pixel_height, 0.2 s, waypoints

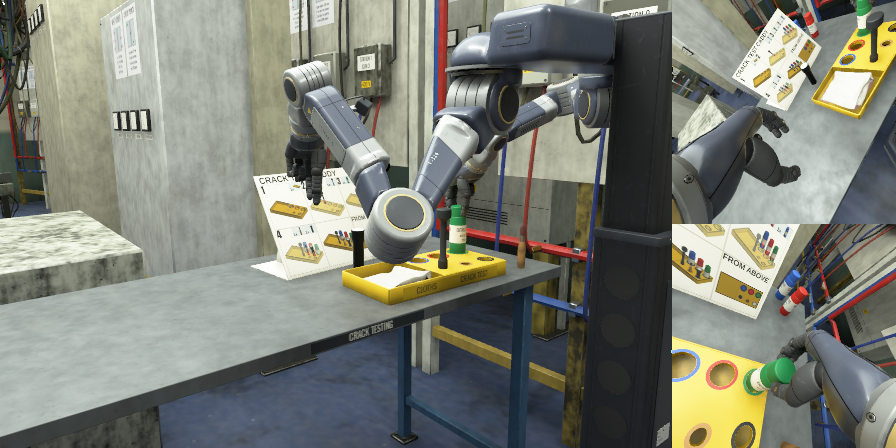R 335 263 1468, 0 100 0, -33 0 95, 32, tips 15 23 124, 24 71 125, 6 70 125, -10 42 56, -22 42 51. L -45 152 1060, 0 100 0, 10 0 -99, 56, tips 15 -12 125, 24 -82 125, 6 -82 125, -10 -40 66, -22 -39 59. Base. Camera 420, 0 20 98, 100 2 0

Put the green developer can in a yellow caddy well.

R458216139499500500485t505542481i497476492m499478491r500500500l501500500 L314194269500501500499t500500500i500500500m500500500r500500500l500500500 B500499500
